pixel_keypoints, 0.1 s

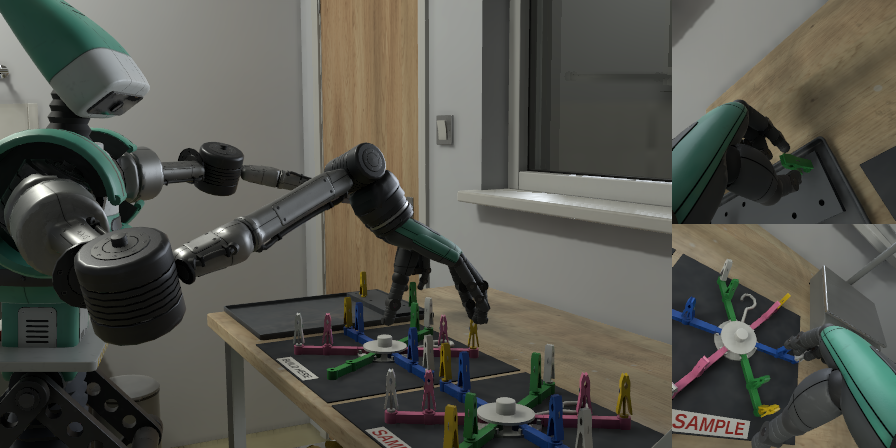R 127 120 1047, 2 99 13, 99 -3 15, 96, tips 15 -12 123, 21 106 124, 4 106 125, -13 107 122, -28 104 102. L 174 137 1786, 2 99 12, -92 7 -40, 12, tips 15 -28 124, 15 -66 126, 6 -44 74, -10 -40 66, -22 -39 59. Base. Camera 441, -2 -99 -13

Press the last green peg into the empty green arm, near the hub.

R594499500 L575511500570590501580588499t500496500i500506500m500500500r500500500l500500499 B500500500
